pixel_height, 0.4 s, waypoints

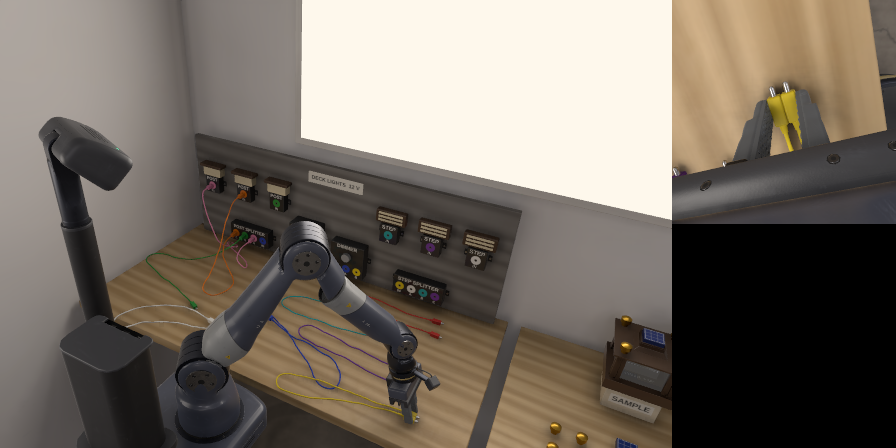R 230 1019 865, 22 97 -11, -46 0 -89, 25. Base. Camera 1037, 2 49 87, 100 -4 0

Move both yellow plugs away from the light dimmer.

R410412018500500500521 B500499500
